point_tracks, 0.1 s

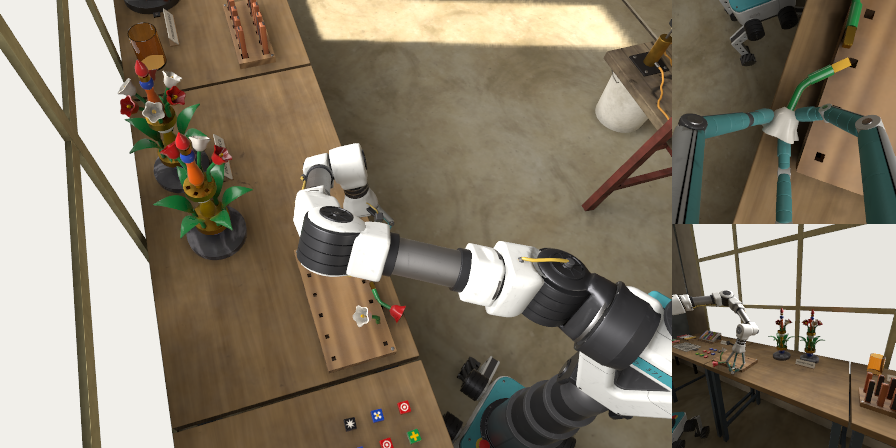R 95 57 1413, 22 67 71, -97 19 13, 26, tips 0 -19 199, 18 10 199, -16 9 199. Base. Camera 1289, 1 -49 -87
0: (362.4, 213.6, 1.328)
1: (379.5, 243.0, 1.410)
2: (362.5, 246.2, 1.416)
3: (0.000, -0.019, 0.199)
4: (0.018, 0.010, 0.199)
5: (-0.016, 0.009, 0.199)
base: (0.000, 0.000, 0.000)

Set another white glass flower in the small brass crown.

0: (361.7, 208.3, 1.299)
1: (376.2, 238.5, 1.384)
2: (364.5, 240.8, 1.388)
3: (0.000, -0.008, 0.196)
4: (0.001, 0.001, 0.193)
5: (-0.001, 0.001, 0.193)
